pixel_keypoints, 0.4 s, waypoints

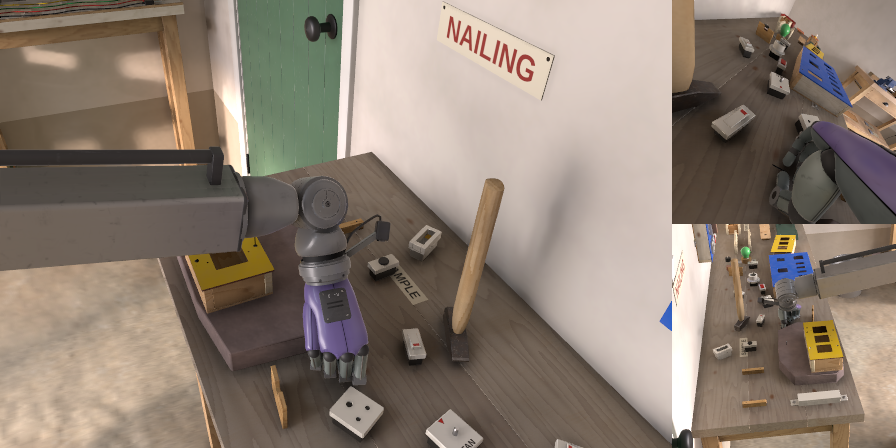R 17 192 737, 2 73 69, 23 66 -71, 0, tips 17 35 104, 19 59 104, 7 36 86, -8 31 78, -18 33 70. Base. Camera 601, 3 -79 -62

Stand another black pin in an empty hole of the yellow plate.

R511630504510701503513720504t502510495i502491496m500498496r500499496l502499496 B500500500
